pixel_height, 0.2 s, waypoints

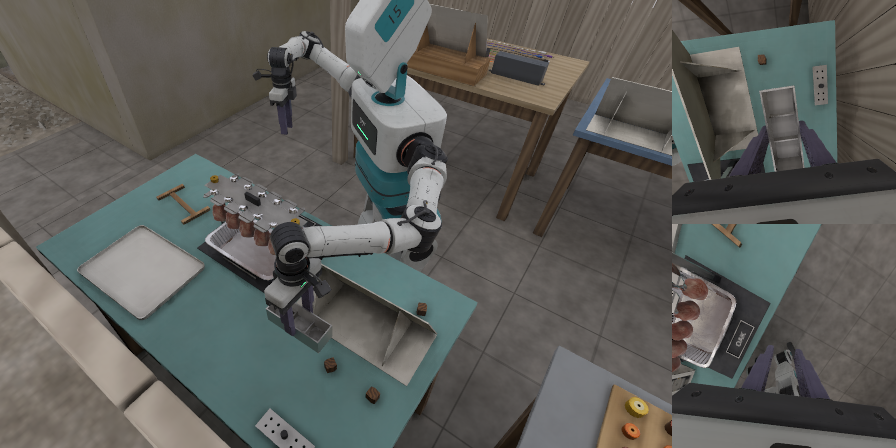R -188 790 1312, 0 100 0, 27 0 96, 39. L -90 804 505, 0 100 0, -58 0 -82, 54. Base. Camera 1091, 0 70 71, 100 1 0

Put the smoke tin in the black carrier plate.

R286127300 L296292333500500500490 B500500500
